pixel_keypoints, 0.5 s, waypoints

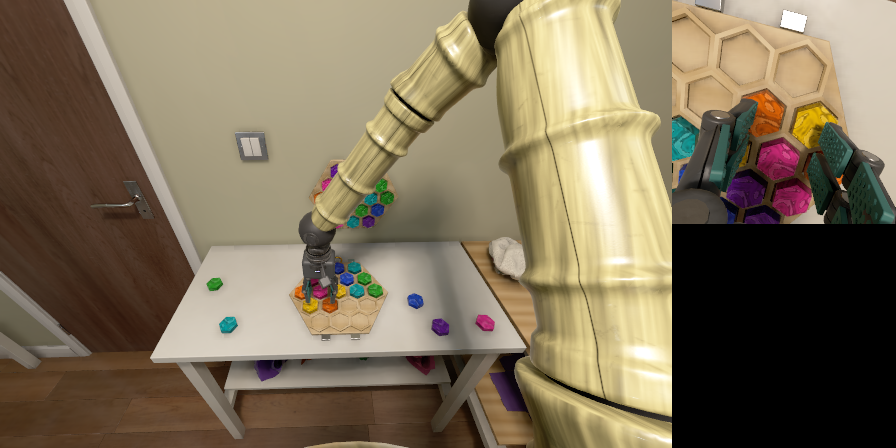R -44 196 731, 0 80 60, -100 -2 3, 57. Base. Head -13 36. Camera 661, 0 -81 -59

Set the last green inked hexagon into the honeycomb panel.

R414538550434585538411579552 B500500500
